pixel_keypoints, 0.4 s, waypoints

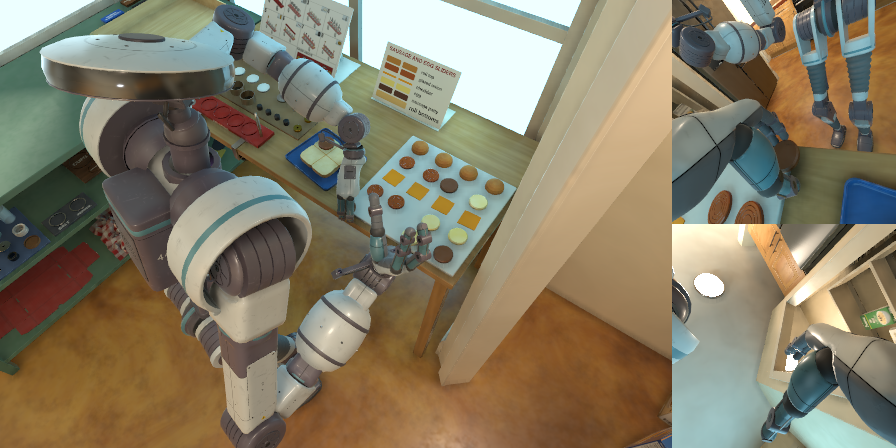R 107 -14 831, -7 -85 -53, 43 45 -78, 119, tips 21 -14 152, 30 130 154, 6 130 154. L 36 -60 1399, 6 55 83, 7 -84 54, 68, tips 22 -13 153, 34 -101 154, 9 -102 154. Base. Camera 1998, -5 -55 -83

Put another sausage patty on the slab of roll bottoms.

R556563500t500500500i500500500m500500500 L509436502511456500510486504t500497500i500502500m500502500 B500500500
